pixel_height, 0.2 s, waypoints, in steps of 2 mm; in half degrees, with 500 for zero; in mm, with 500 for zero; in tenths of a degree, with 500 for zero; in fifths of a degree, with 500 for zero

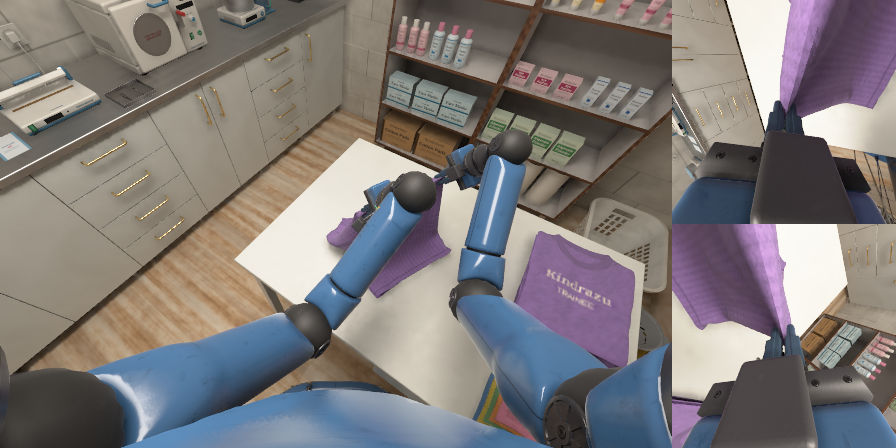R 295 569 554, -25 85 46, -41 -52 75, 8. L 83 569 437, -25 85 46, 41 53 -75, 6. Base. Head 0 55. Camera 1621, 0 82 57, 100 0 0

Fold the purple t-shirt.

R446174535506508503496 L367203535506508503498 B500500500
